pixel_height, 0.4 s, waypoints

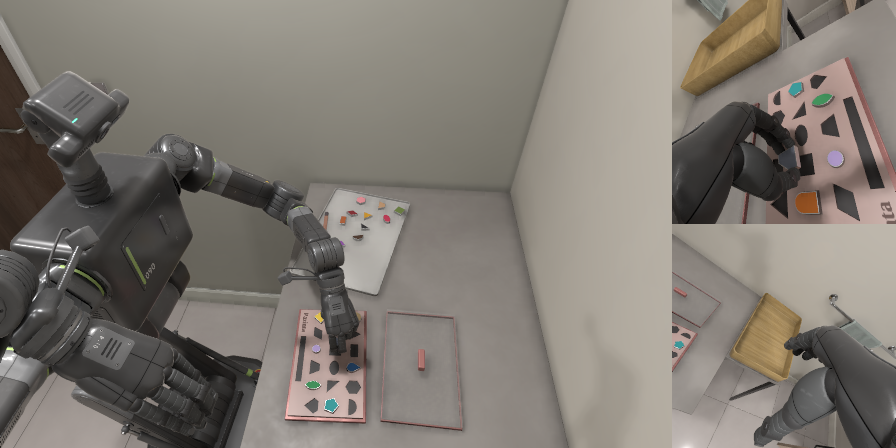R -233 521 247, 0 100 0, 98 0 -19, 96, tips 15 -12 123, 21 106 124, 4 106 125, -13 107 122, -28 104 102. L -42 954 572, 0 100 0, -26 0 97, 23, tips 15 -27 124, 23 -64 126, 6 -65 125, -10 -42 56, -22 -41 51. Base. Camera 1019, -3 70 71, 100 4 0

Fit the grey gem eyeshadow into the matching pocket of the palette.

R163390498500500500500 L324363064500552500485t501490498i499505499m500504499r500500500l500500500 B500500500
